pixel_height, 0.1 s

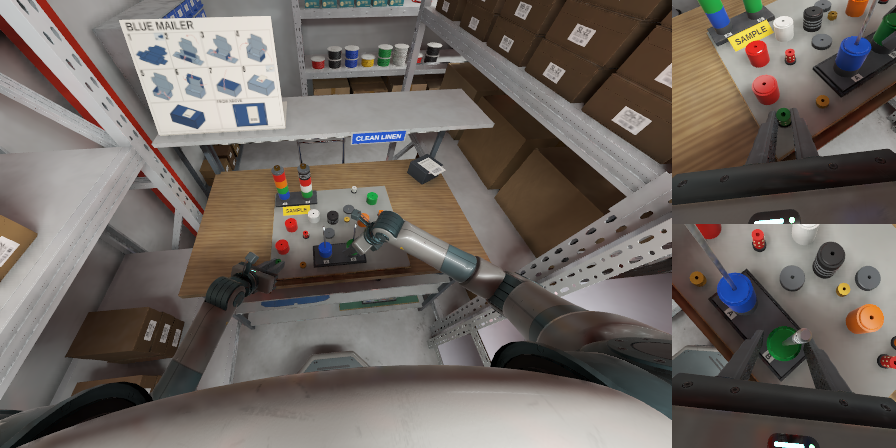R 64 735 427, -30 91 29, 69 0 72, 66. L -209 735 357, 25 71 66, 94 0 -34, 21. Base. Head -5 54. Camera 798, 0 81 59, 100 0 0

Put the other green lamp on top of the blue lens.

R352245064500500500500 L281255111500508500494 B500500500
